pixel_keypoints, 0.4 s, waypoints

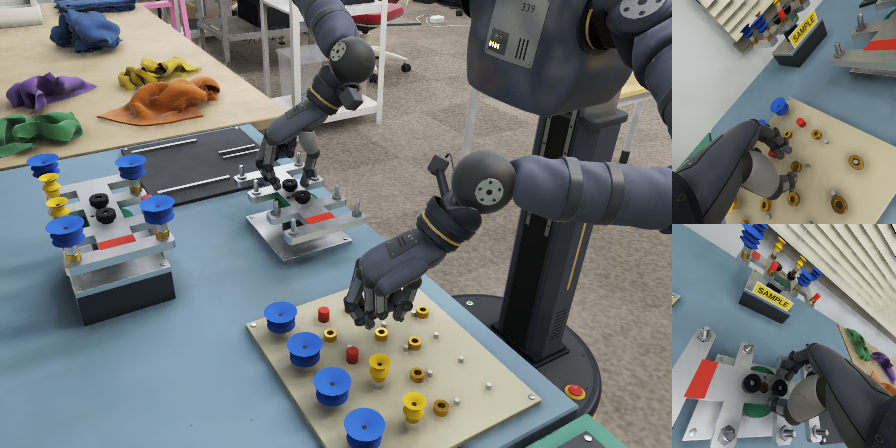R -77 -76 1010, -1 85 52, -99 7 -14, 32, tips 19 24 124, 24 70 126, 6 72 125, -10 40 65, -21 39 59. L 62 118 781, -1 85 52, 99 -8 15, 26, tips 15 -26 124, 24 -67 125, 6 -67 125, -10 -40 66, -22 -39 60. Base. Camera 547, 1 -85 -52

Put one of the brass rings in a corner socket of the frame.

R451333502468426513440439491t495496500i500501500m500500500r500500500l500500501 L550517501561628500530634501t500500500i500500500m500500500l500500499 B500500500
